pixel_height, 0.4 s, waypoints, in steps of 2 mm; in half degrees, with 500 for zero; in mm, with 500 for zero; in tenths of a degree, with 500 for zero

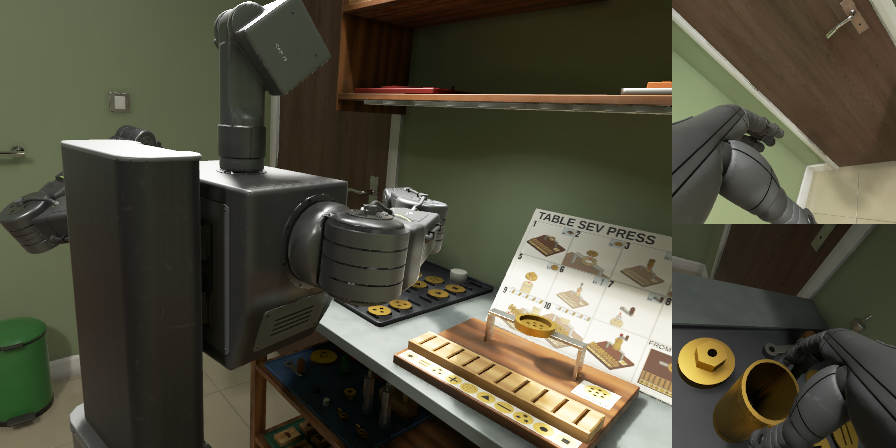R 149 375 1177, -11 99 2, 18 0 98, 58, tips 13 3 104, 21 76 106, 4 72 105, -8 35 48, -18 35 43. L -411 226 1214, 10 94 32, -28 34 -90, 81, tips 13 10 103, 18 -89 104, 3 -90 105, -11 -90 102, -24 -88 86. Base. Camera 1304, 1 24 97, 100 -6 0

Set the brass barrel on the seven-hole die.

R378253467497500488515t500493500i499507500m501510501r500499506l500499505 L180188539
